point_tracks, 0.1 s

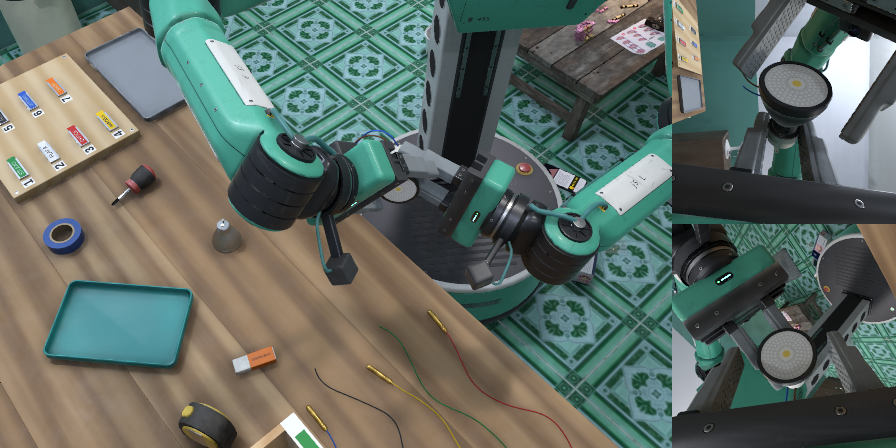R 75 -44 761, 63 -2 77, -69 43 58, 76. L 85 -75 792, -86 -49 17, 21 -62 -75, 27. Camera 887, -2 -59 -81
0: (334.5, 183.0, 0.668)
1: (430.3, 166.0, 0.733)
2: (369.4, 203.5, 0.788)
10: (491.2, 209.3, 0.772)
11: (409.5, 148.4, 0.774)
12: (398.5, 174.8, 0.810)

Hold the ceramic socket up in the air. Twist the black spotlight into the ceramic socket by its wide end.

0: (334.3, 184.3, 0.670)
1: (416.7, 176.1, 0.746)
2: (381.3, 197.5, 0.779)
10: (491.2, 209.2, 0.772)
11: (408.3, 151.1, 0.778)
12: (399.6, 172.0, 0.806)
